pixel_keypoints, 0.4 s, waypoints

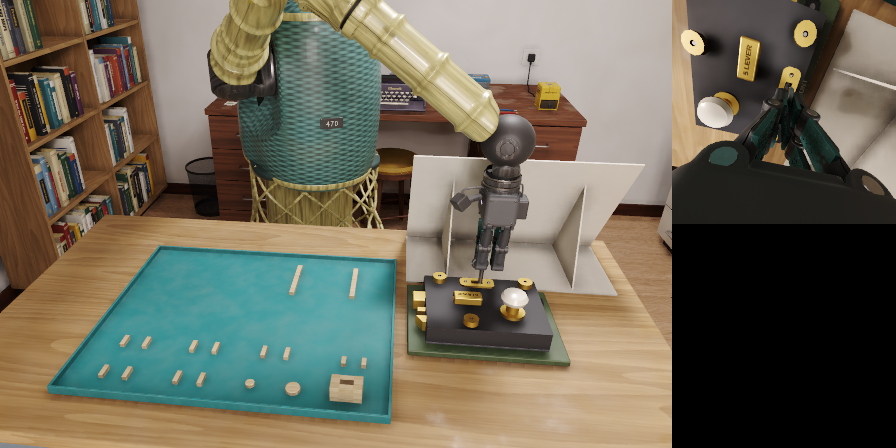R 284 66 1000, 0 88 48, 12 -47 87, 5. Base. Camera 641, 0 -88 -48

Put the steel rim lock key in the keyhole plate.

R659473505651563507650554502 B501500500
